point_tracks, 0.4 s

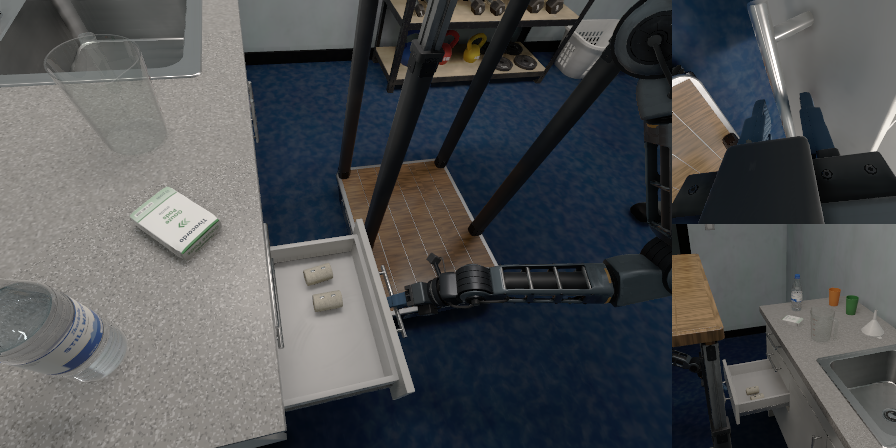R 155 209 865, -66 35 67, -75 -21 -63, 33. Camera 858, 8 -55 -83
0: (432.3, 292.5, 0.785)
1: (399.6, 302.4, 0.882)
2: (386.9, 301.3, 0.848)

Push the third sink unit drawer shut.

0: (429.4, 293.0, 0.790)
1: (393.4, 302.4, 0.876)
2: (388.6, 302.0, 0.864)
